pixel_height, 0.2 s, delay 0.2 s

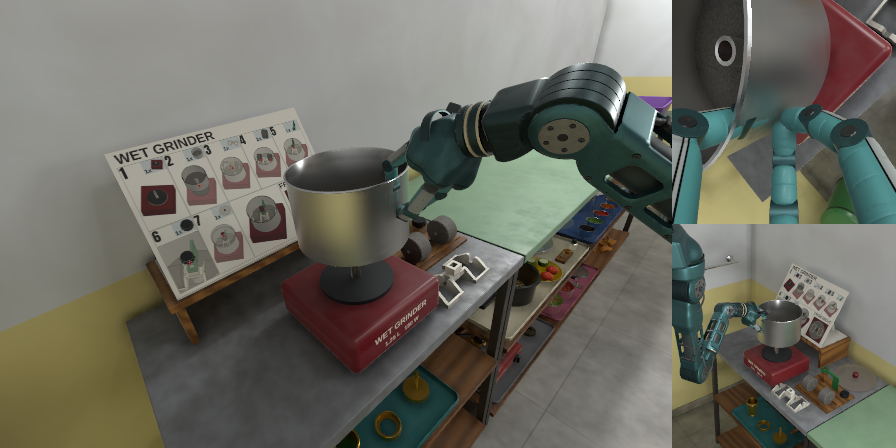R 76 231 441, -39 82 41, 57 57 -59, 4, tips 0 -20 151, 5 3 152, -4 2 149. Base. Camera 514, -6 49 87, 99 12 0

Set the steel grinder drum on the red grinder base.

R403229244506500506533t500530481i462478460m533481467
